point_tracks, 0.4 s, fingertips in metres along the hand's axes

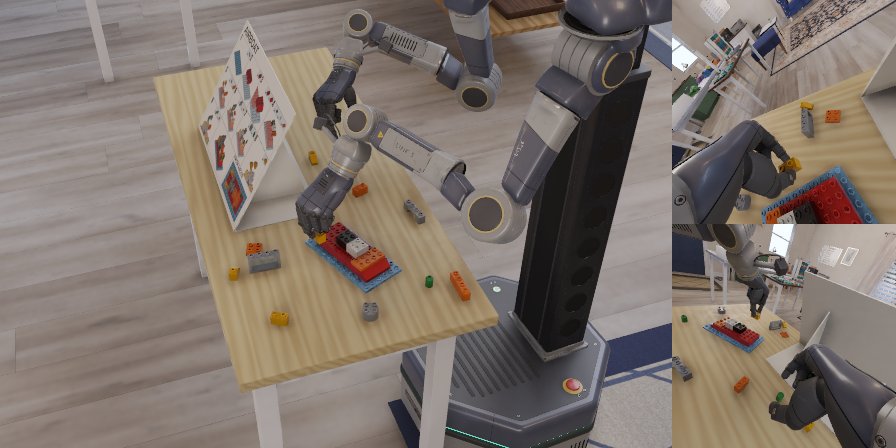R 16 -205 1758, 17 93 34, -68 35 -64, 23, tips 15 20 124, 15 74 125, 6 44 74, -10 40 66, -21 39 59. L -38 13 1548, 2 75 66, 77 -43 47, 4, tips 15 -33 124, 16 -57 125, 7 -45 63, -10 -42 56, -22 -42 51. Base. Camera 1111, -2 -75 -66
0: (333.1, 77.3, 1.718)
1: (348.6, 128.0, 1.772)
2: (335.4, 133.5, 1.744)
3 thumb: (0.015, 0.020, 0.124)
4 index: (0.015, 0.074, 0.125)
5 middle: (0.006, 0.044, 0.074)
6 ring: (-0.010, 0.040, 0.066)
7 little: (-0.021, 0.039, 0.059)
10: (313.4, 181.2, 1.469)
11: (320.3, 226.8, 1.554)
12: (310.8, 232.2, 1.542)
13 thumb: (0.015, -0.033, 0.124)
14 index: (0.016, -0.057, 0.125)
15 middle: (0.007, -0.045, 0.063)
16 ring: (-0.010, -0.042, 0.056)
17 little: (-0.022, -0.042, 0.051)
base: (0.000, 0.000, 0.000)

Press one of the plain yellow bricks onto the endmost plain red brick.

0: (333.0, 77.3, 1.718)
1: (348.4, 128.1, 1.772)
2: (335.2, 133.6, 1.745)
4 index: (0.015, 0.073, 0.125)
5 middle: (0.006, 0.044, 0.073)
6 ring: (-0.010, 0.040, 0.065)
10: (319.6, 175.0, 1.522)
11: (325.4, 219.9, 1.605)
12: (317.7, 224.2, 1.596)
13 thumb: (0.017, -0.050, 0.118)
14 index: (0.019, -0.040, 0.118)
16 ring: (-0.010, -0.043, 0.056)
17 little: (-0.021, -0.041, 0.051)
